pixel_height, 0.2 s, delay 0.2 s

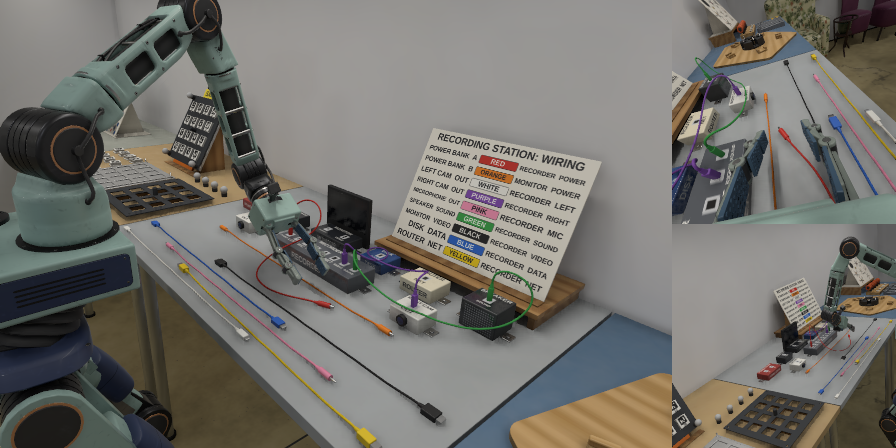R -46 461 894, 53 56 -64, -77 0 -64, 60. Base. Camera 533, 1 37 93, 100 -3 0

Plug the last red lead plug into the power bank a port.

R307268073500496500500 B500500500
